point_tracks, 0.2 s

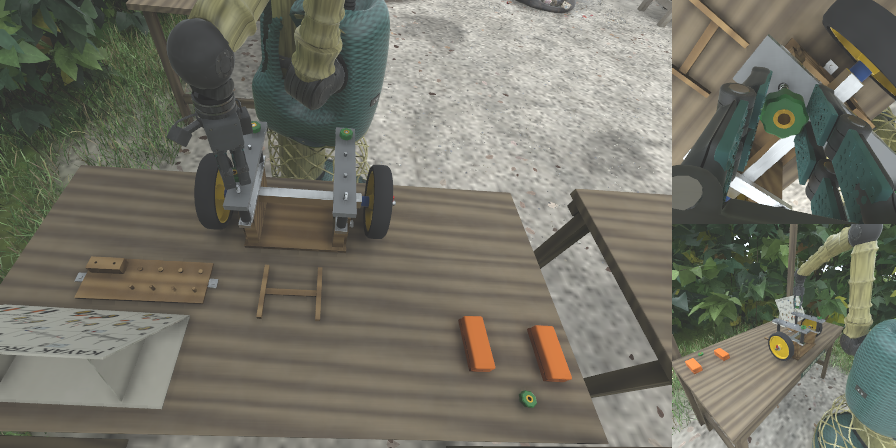R -203 -104 630, -7 57 82, -41 -77 50, 30. Base. Camera 768, 8 -57 -82
0: (219.2, 120.6, 0.532)
1: (236.2, 179.6, 0.618)
2: (229.9, 162.3, 0.643)
base: (0.000, 0.000, 0.000)

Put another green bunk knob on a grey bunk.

0: (219.7, 122.9, 0.535)
1: (235.6, 179.2, 0.624)
2: (230.9, 166.0, 0.643)
